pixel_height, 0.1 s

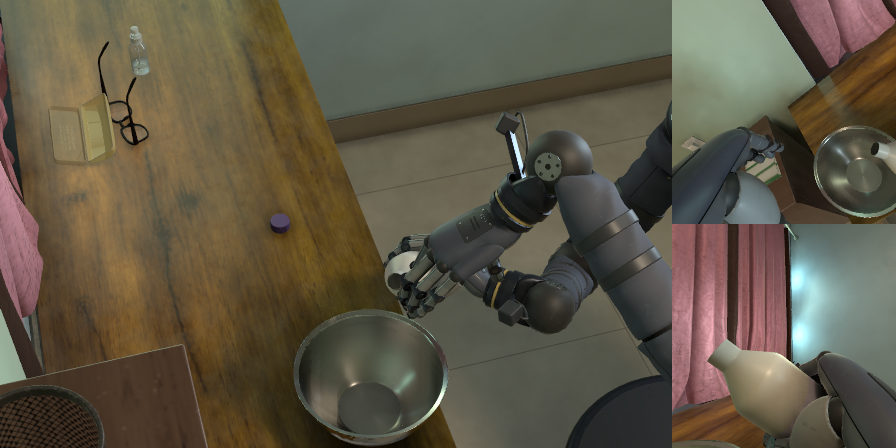R 82 1260 1037, -88 48 5, -31 -64 71, 28, tips 16 20 122, 21 66 124, 4 60 124, -13 65 121, -28 85 110. L 136 1066 864, 0 100 0, 96 0 27, 96, tips 15 12 123, 21 -106 124, 4 -106 125, -13 -107 122, -28 -104 102. Camera 1419, 0 74 67, 100 1 0

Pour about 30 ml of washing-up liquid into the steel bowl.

R398277159502500499485t503529493i499482495m500493497r500495498l500500500 L452283353
